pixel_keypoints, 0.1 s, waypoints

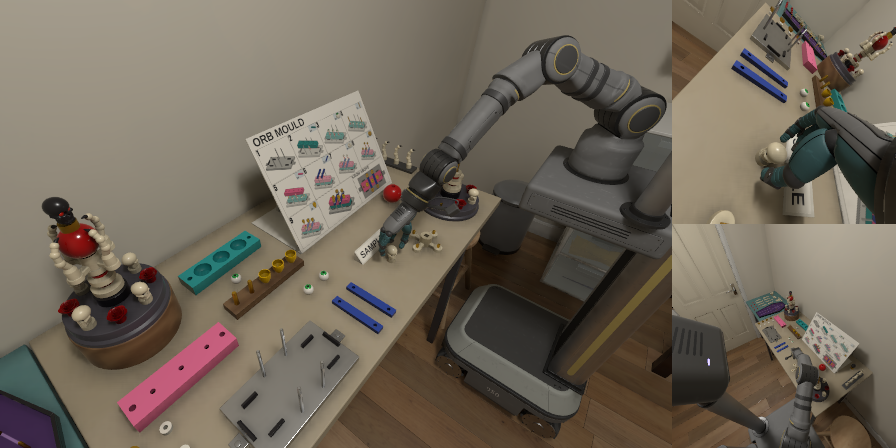R 135 59 813, 0 77 64, -88 30 -36, 27, tips 12 12 104, 13 66 105, 5 36 62. Base. Camera 1400, 0 -77 -64

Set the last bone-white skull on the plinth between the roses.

R561477500564531502546541499t500501500i500500500m500500498 B500500500
